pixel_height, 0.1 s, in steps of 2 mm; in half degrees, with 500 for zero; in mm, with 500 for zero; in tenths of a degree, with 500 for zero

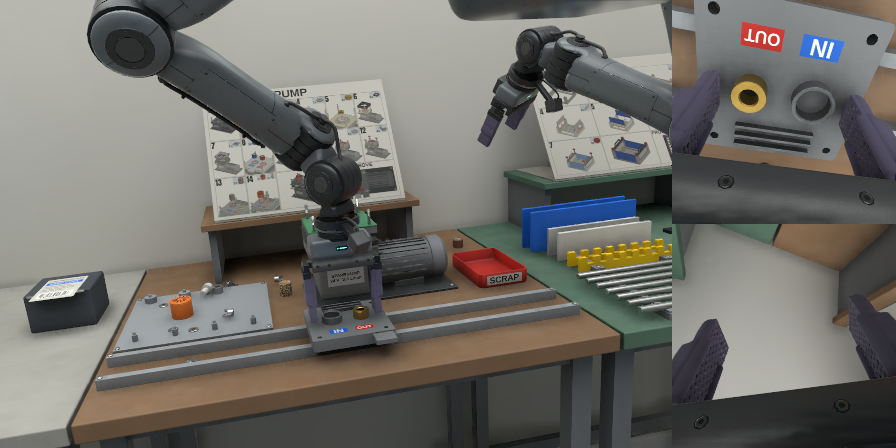R 346 133 1237, -22 79 56, -75 23 -62, 94. L -16 352 841, 0 100 0, -99 0 -17, 93. Base. Camera 1268, -2 24 97, 100 9 0

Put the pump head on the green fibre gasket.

R498129568 L344310455500500500500 B500500500
